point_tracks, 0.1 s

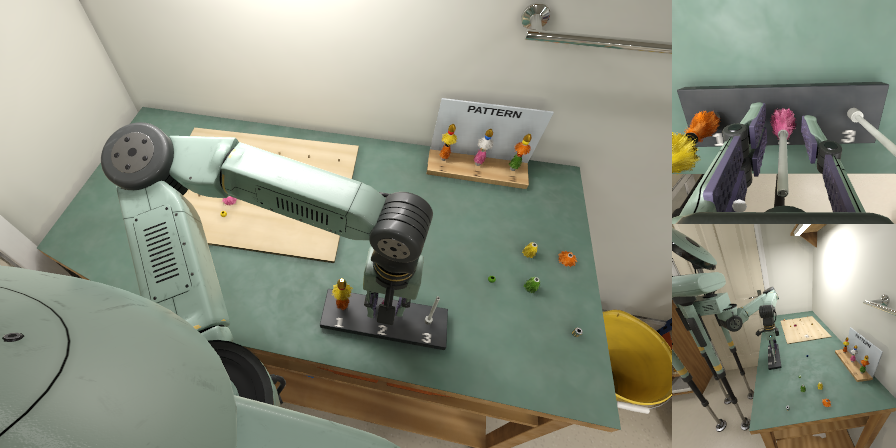R 90 144 725, 3 57 82, 97 17 -15, 35. Base. Camera 738, -2 -57 -82
0: (391.8, 272.3, 0.627)
1: (370.5, 301.1, 0.729)
2: (401.3, 307.2, 0.721)
base: (0.000, 0.000, 0.000)

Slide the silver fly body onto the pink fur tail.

0: (392.1, 271.2, 0.624)
1: (370.6, 300.2, 0.726)
2: (401.6, 306.4, 0.718)
